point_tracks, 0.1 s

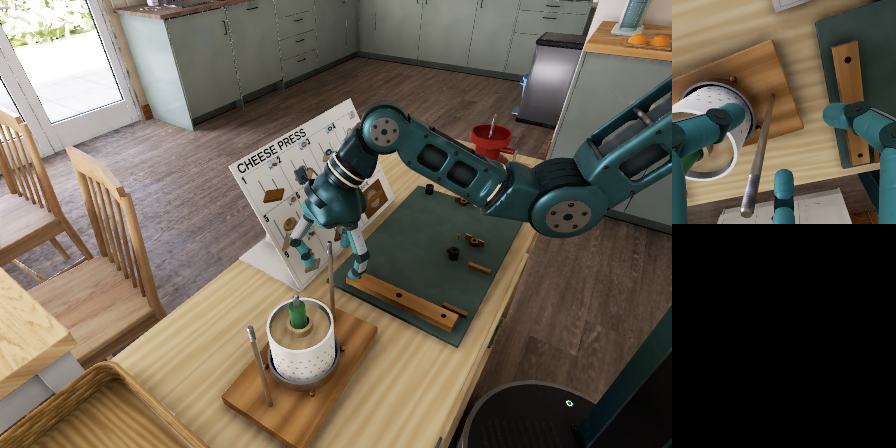R 0 57 664, 2 79 61, 99 -10 11, 73, tips 0 -45 153, 39 22 152, -39 22 152. Base. Camera 626, -3 -79 -61
0: (333.9, 197.8, 0.591)
1: (308.2, 259.0, 0.659)
2: (361.7, 252.9, 0.669)
3: (0.000, -0.045, 0.153)
4: (0.039, 0.022, 0.152)
5: (-0.039, 0.022, 0.152)
base: (0.000, 0.000, 0.000)

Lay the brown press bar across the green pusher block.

0: (358.7, 205.6, 0.624)
1: (331.8, 261.0, 0.696)
2: (383.3, 258.9, 0.698)
3: (0.000, -0.045, 0.152)
4: (0.038, 0.022, 0.152)
5: (-0.038, 0.022, 0.152)
